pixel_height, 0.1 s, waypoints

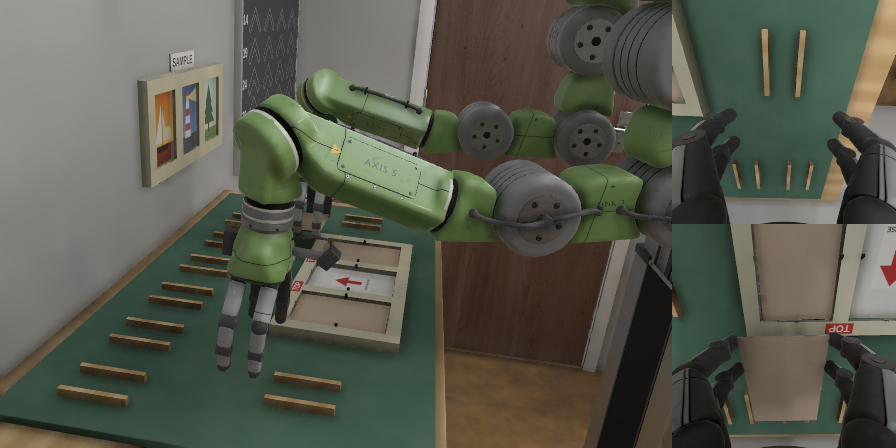R -17 411 1117, -1 100 1, -16 1 -99, 97, tips 18 -57 147, 18 56 147, -18 56 147, -18 -56 147. L -74 393 641, -7 100 1, -15 0 -99, 108, tips 18 62 147, 18 -61 147, -18 -62 147, -18 62 147. Base. Camera 489, 2 35 94, 100 -7 0

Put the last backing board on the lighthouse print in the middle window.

R345237078499500502485t500503500i500495501m500493501r500508501 L254334096500500499499t500500500i500500500m500500500r500500500 B501500500
